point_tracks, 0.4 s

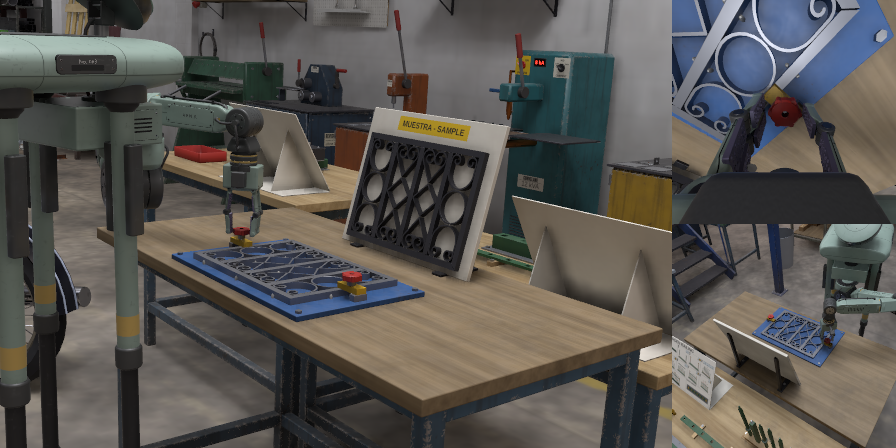R -221 6 2003, -5 98 21, -98 -8 16, 48. Base. Camera 1359, 4 -98 -22
0: (242.3, 175.2, 1.978)
1: (255.1, 226.8, 1.998)
2: (226.9, 224.4, 2.008)
base: (0.000, 0.000, 0.000)

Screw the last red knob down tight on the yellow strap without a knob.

0: (242.0, 175.3, 1.978)
1: (252.9, 224.2, 2.026)
2: (228.8, 227.4, 1.981)
